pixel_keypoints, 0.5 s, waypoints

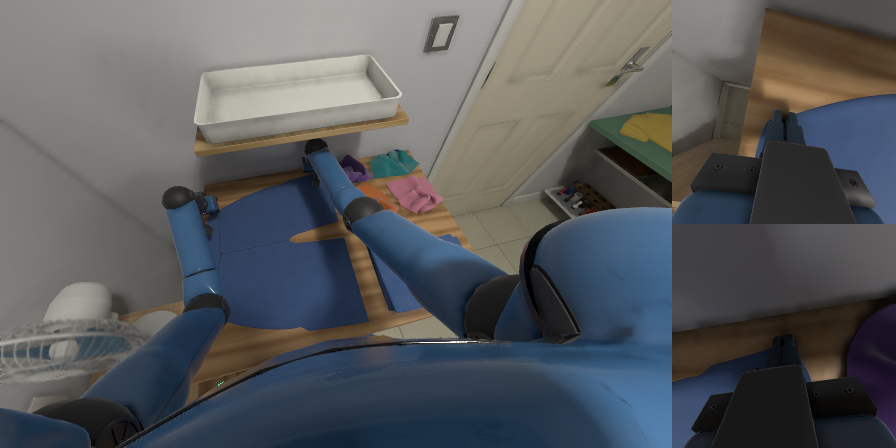R -93 -227 951, -13 7 99, 97 -22 14, 4. L -455 -50 833, -12 7 99, 97 -22 14, 8. Base. Camera 1450, 0 -55 -84

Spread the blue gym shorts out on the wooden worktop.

R478406496474420496482417498 L361471496380476496373479496 B500500500
